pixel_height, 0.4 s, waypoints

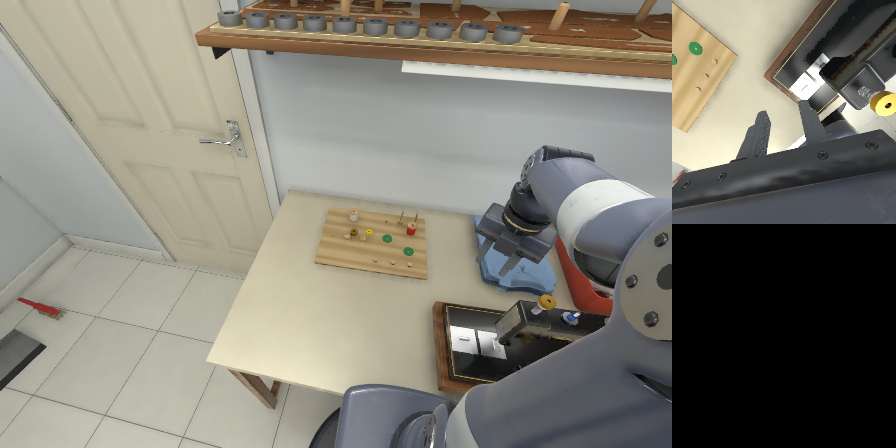R 318 474 319, 1 100 -1, 74 -1 -67, 37. Base. Camera 766, 0 74 67, 100 0 0

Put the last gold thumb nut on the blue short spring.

R432246216501527500500 B500500500
